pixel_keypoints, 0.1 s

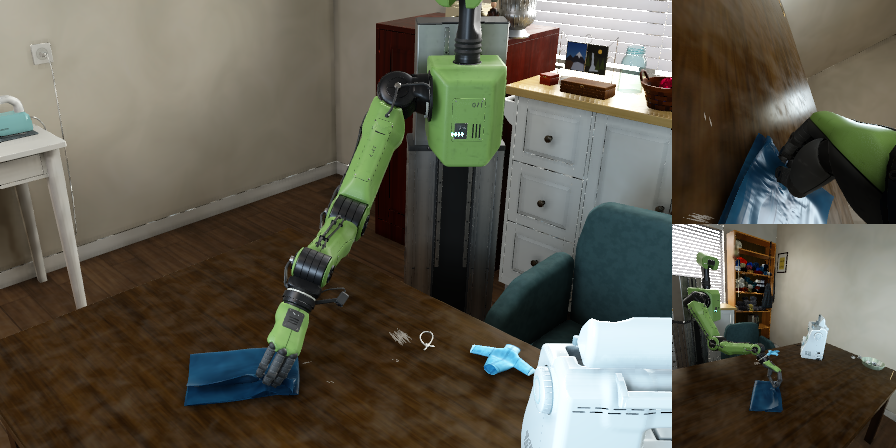R -119 292 1349, -42 84 34, -5 35 -93, 0, tips 17 46 120, 21 60 125, 4 61 125, -12 55 122. Camera 857, -2 -91 -42

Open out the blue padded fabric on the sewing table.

R462637502437707501436715501t502520489i499481492m500489496r500500500
